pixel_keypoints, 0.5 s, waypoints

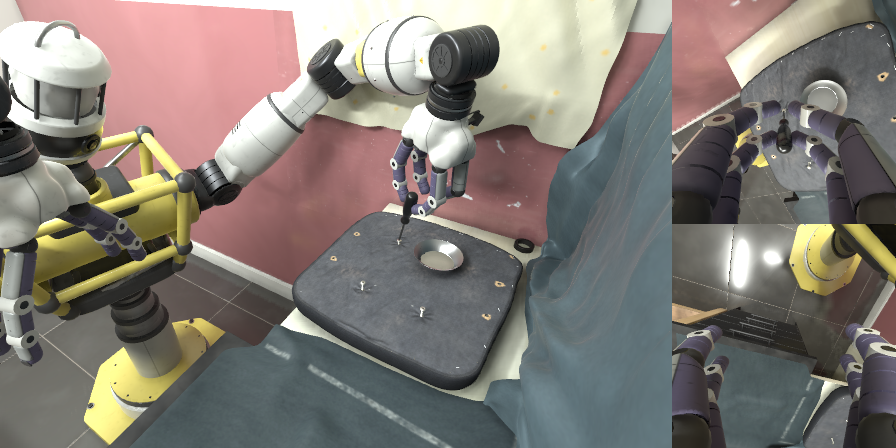R -444 115 627, 0 82 58, 24 -56 79, 202, tips 29 -117 235, 29 116 235, -29 116 235, -29 -116 235. L 202 -67 870, -3 63 77, 51 68 -53, 11, tips 29 19 235, 29 -18 235, -29 -22 235, -29 24 235. Camera 672, 0 -82 -58

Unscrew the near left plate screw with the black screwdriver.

R210515500182677500287539500i500500500m500500500r500500500 L597409481584477477588461484t500500500i500500500m500548474r500450474
